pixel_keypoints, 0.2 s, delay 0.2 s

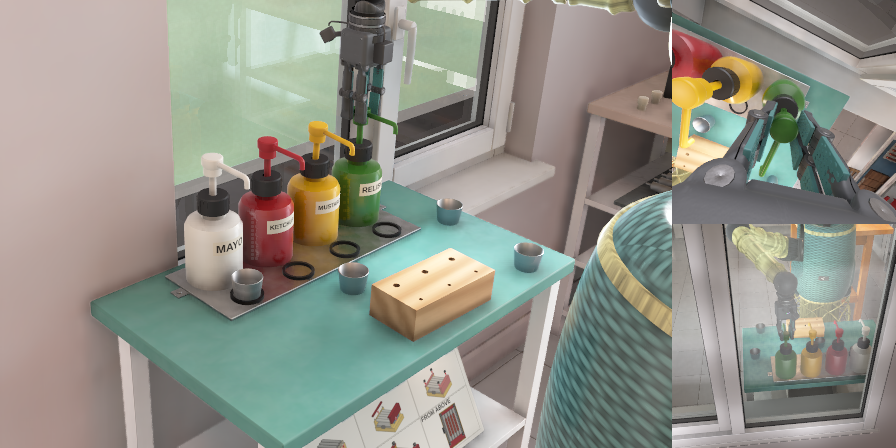R 45 -209 1553, -5 88 46, 61 -34 72, 30. Camera 751, 5 -89 -46

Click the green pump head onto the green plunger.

R527239505517339507530331502
